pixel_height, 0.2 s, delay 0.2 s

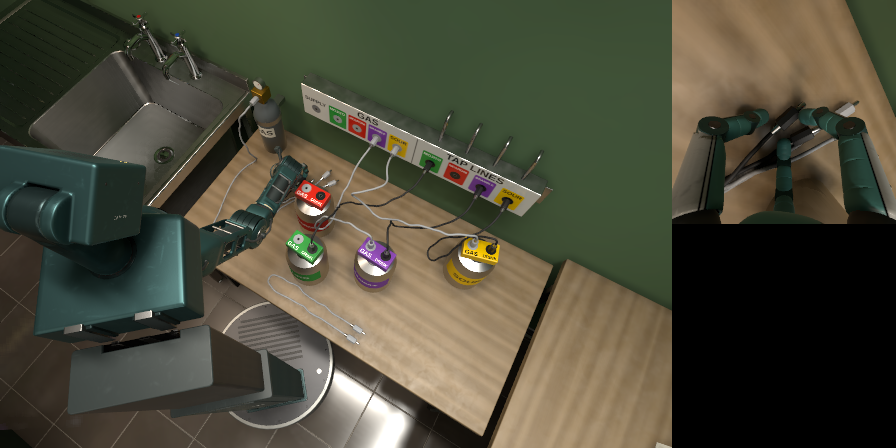R -166 1271 740, 30 91 28, 93 -21 -30, 40, tips 0 -29 152, 25 14 153, -23 13 152. Base. Camera 1293, -2 91 41, 100 2 0

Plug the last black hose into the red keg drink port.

R297179047500500500491t500505500i495497500m503499501 B500500500
